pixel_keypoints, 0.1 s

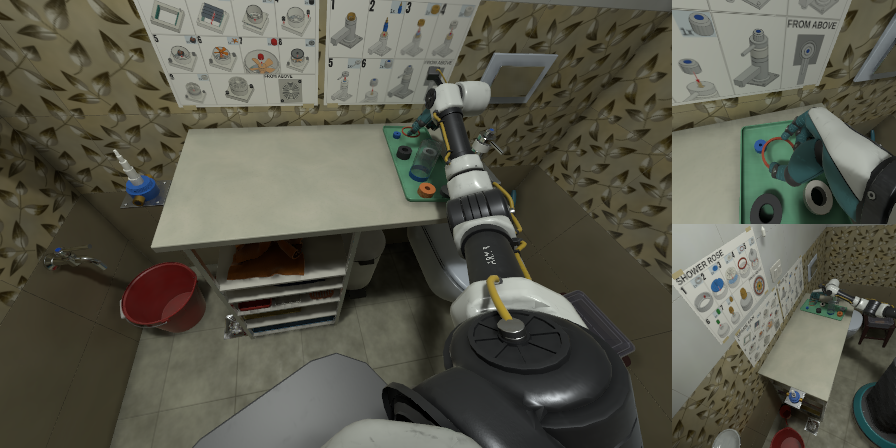R 248 -307 794, -51 34 79, 45 -68 58, 25, tips 15 19 124, 16 75 126, 6 43 68, -10 40 61, -21 39 55. Base. Head -34 45. Camera 474, 7 -62 -78

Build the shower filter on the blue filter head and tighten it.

R593307469561356470563348461t501508499i501492499m500500498r500500498l501501499 B500500500
